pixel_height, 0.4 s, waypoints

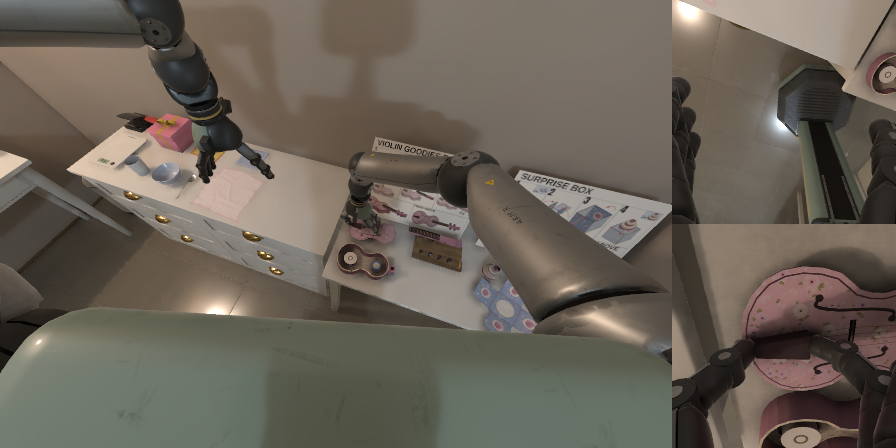R 84 758 448, 3 100 -1, 96 -3 -28, 37, tips 0 -30 145, 23 88 140, 0 25 146, -23 89 140. L -237 404 385, 0 100 0, 100 0 -6, 126, tips 0 76 145, 23 -74 147, 0 -74 147, -23 -74 147. Base. Camera 797, 0 86 51, 100 0 0

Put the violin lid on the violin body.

R359231081500501501485t500514497i500495503m500481494r500499501 L237171393 B500500500
